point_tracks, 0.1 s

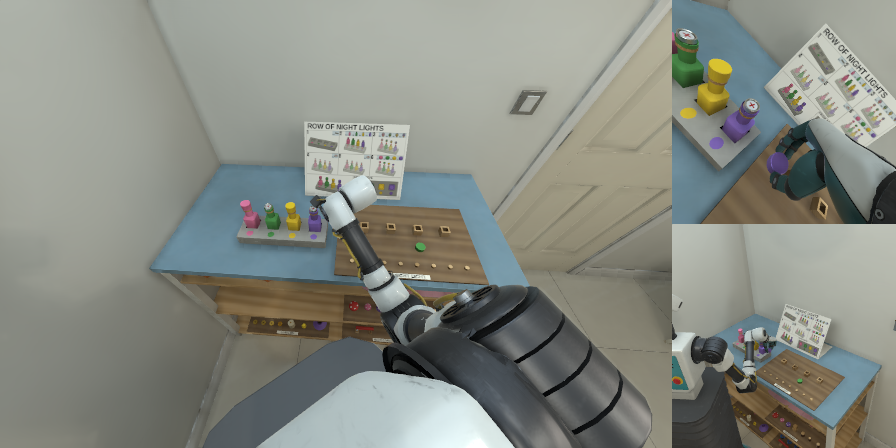R 21 -21 751, 0 65 76, -18 -75 64, 26, tips 16 25 124, 24 67 126, 6 66 125, -10 41 57, -22 41 51. Base. Head -32 49. Camera 680, 0 -65 -76
0: (342.2, 189.3, 0.660)
1: (342.7, 222.0, 0.736)
2: (340.0, 211.9, 0.766)
3: (0.016, 0.025, 0.124)
4: (0.024, 0.067, 0.126)
5: (0.006, 0.066, 0.125)
6: (-0.010, 0.041, 0.057)
7: (-0.022, 0.041, 0.051)
base: (0.000, 0.000, 0.000)
head: (-0.551, 0.854)

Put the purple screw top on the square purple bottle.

0: (327.9, 176.3, 0.642)
1: (330.1, 209.4, 0.723)
2: (327.4, 202.9, 0.743)
3: (0.018, 0.039, 0.121)
4: (0.023, 0.057, 0.124)
5: (0.006, 0.061, 0.124)
6: (-0.011, 0.042, 0.056)
7: (-0.021, 0.041, 0.051)
